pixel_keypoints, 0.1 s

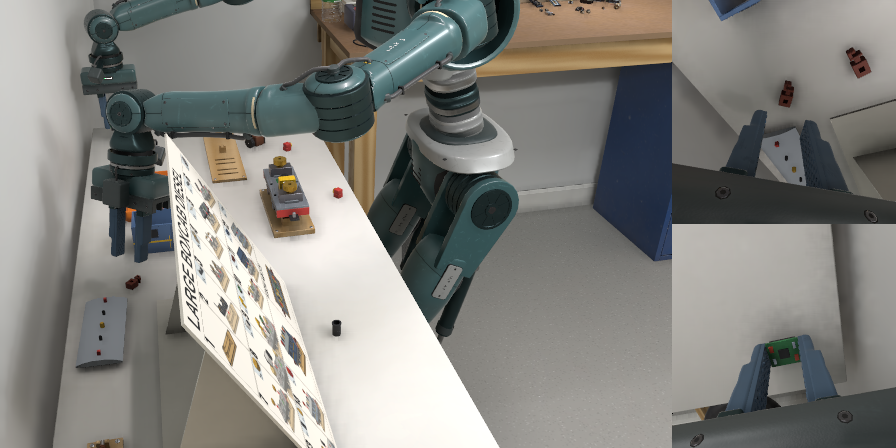R -483 -224 1599, 0 87 49, -97 12 -20, 27. L -309 40 1090, -11 96 27, 91 21 -36, 32. Base. Camera 1485, 0 -87 -49

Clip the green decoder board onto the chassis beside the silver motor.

R281258481294339480285340483 L297422500308544500280532500 B500500500
